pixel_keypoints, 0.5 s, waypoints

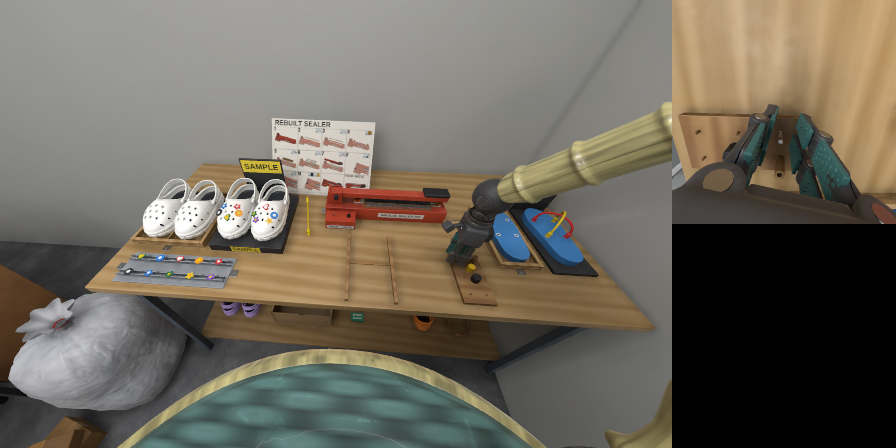R 378 97 703, 0 70 71, 33 -67 66, 27. Base. Camera 609, 0 -70 -71

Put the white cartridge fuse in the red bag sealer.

R635505500619548513618540488 B500500500
